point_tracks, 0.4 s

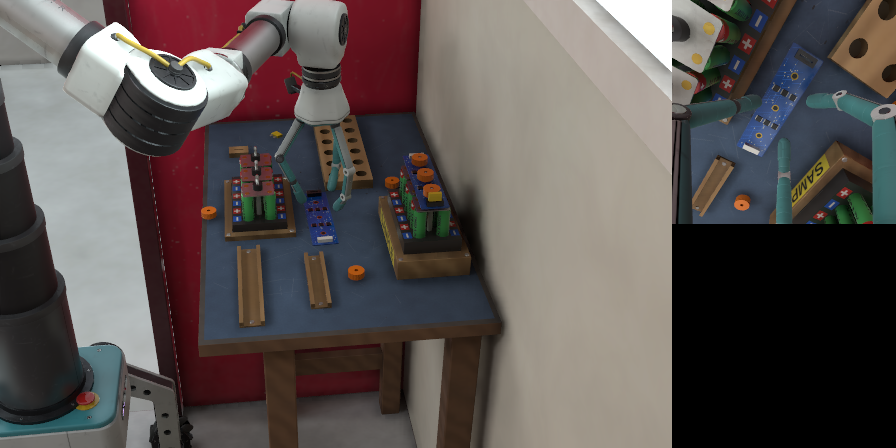R -21 -47 1476, 1 84 55, 99 -9 12, 56, tips 0 -34 199, 30 17 199, -30 18 200. Camera 804, -1 -84 -55
0: (321.4, 129.5, 1.410)
1: (299.6, 196.4, 1.472)
2: (345.4, 192.6, 1.481)
3: (0.000, -0.034, 0.199)
4: (0.030, 0.017, 0.199)
5: (-0.030, 0.018, 0.200)

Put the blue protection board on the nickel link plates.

0: (322.8, 136.0, 1.411)
1: (301.0, 202.5, 1.473)
2: (346.6, 198.8, 1.481)
